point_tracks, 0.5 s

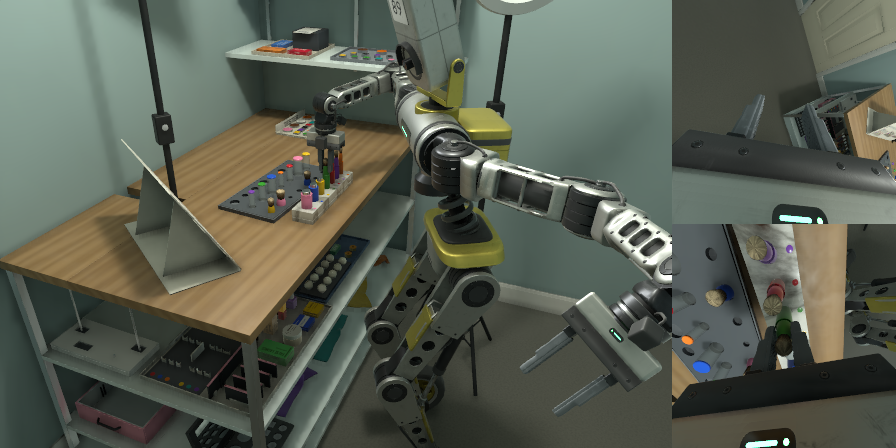R -32 -181 1741, 0 87 49, 92 19 -34, 19. L 266 205 689, -71 66 26, -50 -73 47, 50. Base. Camera 1606, 0 -87 -49
0: (324.7, 130.6, 1.682)
1: (319.5, 165.5, 1.747)
2: (330.6, 167.4, 1.734)
10: (626.0, 327.9, 0.658)
11: (527.0, 361.7, 0.706)
12: (564.9, 410.0, 0.673)
base: (0.000, 0.000, 0.000)

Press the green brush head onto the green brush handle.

0: (324.7, 131.2, 1.683)
1: (317.8, 165.8, 1.750)
2: (332.3, 168.3, 1.733)
10: (625.9, 328.2, 0.658)
11: (526.9, 362.0, 0.706)
12: (564.8, 410.2, 0.673)
